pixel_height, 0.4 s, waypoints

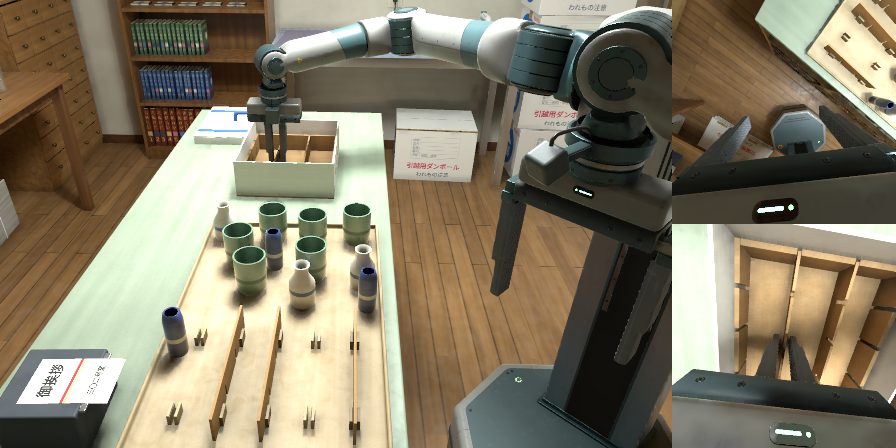R -149 607 1275, 0 100 0, 100 0 -5, 18. L 234 375 430, 0 100 0, -68 0 73, 128. Base. Camera 632, 0 53 85, 100 0 0

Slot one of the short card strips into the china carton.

R277156040500500500495 L558312257500500500500 B500500501
